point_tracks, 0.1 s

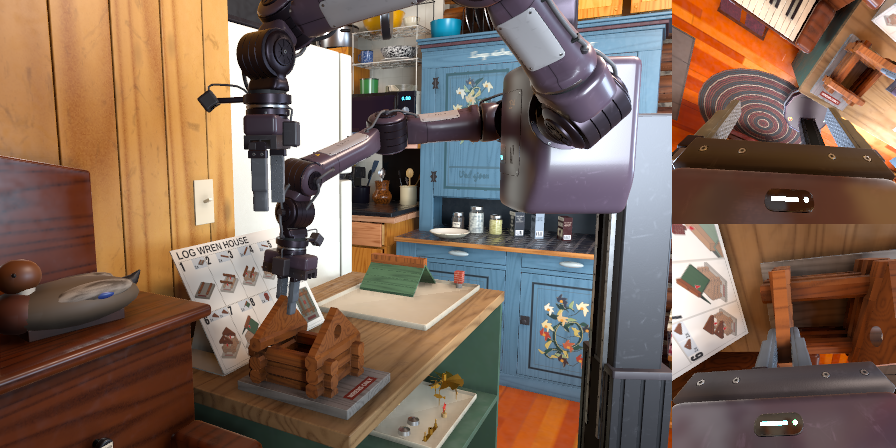R -107 180 1166, -10 99 13, 86 15 -48, 15. L -99 -38 807, 1 99 15, 9 -15 99, 110. Base. Camera 499, -1 -99 -14
0: (290.3, 251.8, 1.151)
1: (278.7, 304.4, 1.175)
2: (292.0, 308.1, 1.158)
10: (267.0, 115.9, 0.790)
11: (277.5, 193.5, 0.871)
12: (259.3, 202.3, 0.743)
base: (0.000, 0.000, 0.000)

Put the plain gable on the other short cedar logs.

0: (289.2, 252.0, 1.152)
1: (281.2, 305.2, 1.174)
2: (288.7, 307.2, 1.164)
10: (267.4, 115.5, 0.791)
11: (277.9, 193.1, 0.872)
12: (259.7, 201.6, 0.744)
